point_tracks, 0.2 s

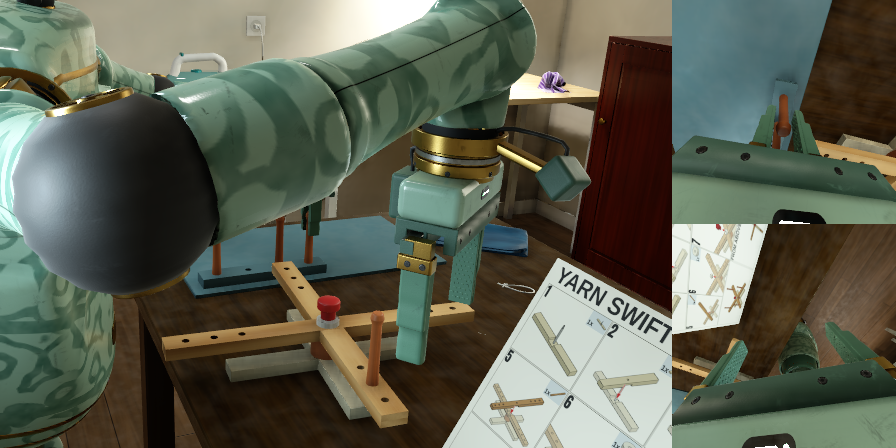R 82 72 601, -6 94 33, -45 27 -85, 110. L -48 4 1414, -5 94 34, 39 33 -86, 24. Base. Camera 585, 5 -94 -34
0: (454.7, 168.5, 0.561)
1: (463.0, 285.5, 0.657)
2: (408.4, 347.2, 0.546)
10: (311.6, 163.4, 1.373)
11: (313.7, 229.1, 1.395)
12: (305.2, 221.3, 1.433)
base: (0.000, 0.000, 0.000)

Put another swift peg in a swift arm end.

10: (311.6, 163.4, 1.373)
11: (312.2, 227.6, 1.402)
12: (306.7, 222.6, 1.426)
